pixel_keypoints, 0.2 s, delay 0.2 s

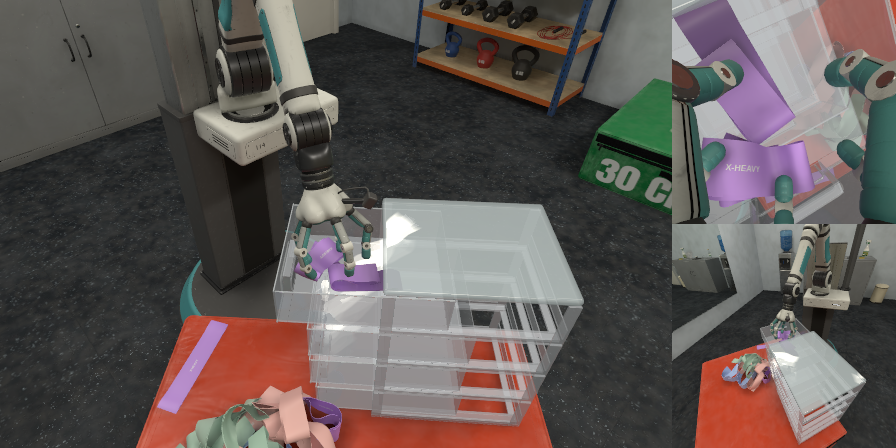R -3 68 883, 19 93 32, -98 21 -5, 104, tips 0 -60 147, 58 -19 146, 33 46 147, -37 50 146, -60 -19 146. Camera 1464, 0 -76 -65

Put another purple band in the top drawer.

R484442479531522477464545477t500499500i501500500m502503500r501499500l501500500
